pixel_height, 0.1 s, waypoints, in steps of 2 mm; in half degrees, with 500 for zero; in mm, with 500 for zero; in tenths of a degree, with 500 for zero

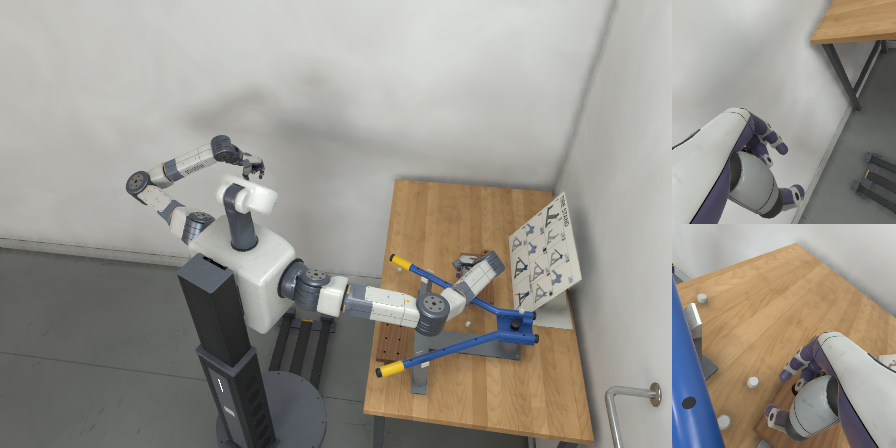R 396 1534 1287, -19 98 -2, -6 1 100, 18, tips 15 23 124, 15 70 125, 6 43 74, -10 40 66, -21 39 59. L -343 1342 1634, 0 100 0, -68 0 -73, 24, tips 15 -19 124, 15 -74 125, 6 -43 74, -10 -40 66, -21 -39 60. Base. Camera 2425, -2 70 72, 100 3 0

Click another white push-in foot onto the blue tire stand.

R450279428500497507499t500500500i501499499m500501500r500500499l500500500 L254179541500500499501t500501500i499500501m500500499r500500500l500500500 B500500500
